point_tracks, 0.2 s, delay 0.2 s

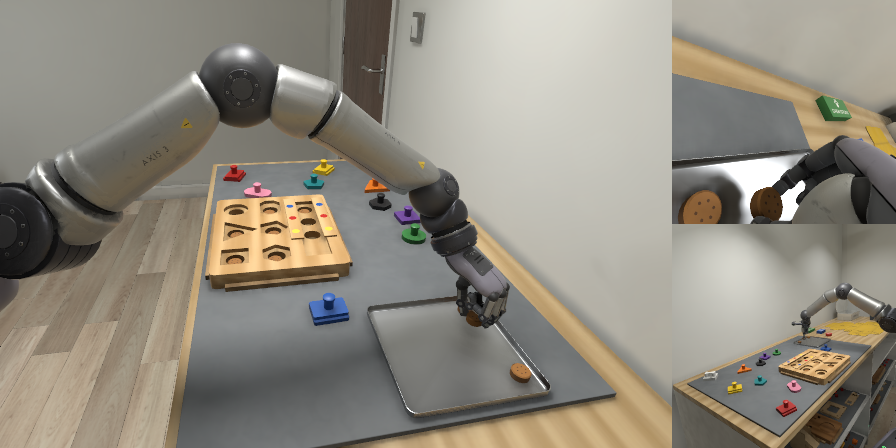R 212 139 603, -3 87 49, 72 36 -60, 12, tips 13 21 104, 13 55 105, 5 37 59, -9 34 53. Base. Camera 1250, 3 -88 -48
0: (493.0, 248.1, 0.545)
1: (465.7, 309.9, 0.612)
2: (485.5, 320.4, 0.593)
3: (0.013, 0.021, 0.104)
4: (0.013, 0.055, 0.105)
5: (0.005, 0.037, 0.059)
6: (-0.009, 0.034, 0.053)
base: (0.000, 0.000, 0.000)

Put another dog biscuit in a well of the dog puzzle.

0: (444.4, 212.2, 0.589)
1: (427.1, 275.2, 0.653)
2: (437.7, 280.6, 0.641)
3: (0.013, 0.028, 0.102)
4: (0.013, 0.049, 0.104)
5: (0.005, 0.037, 0.055)
6: (-0.009, 0.034, 0.050)
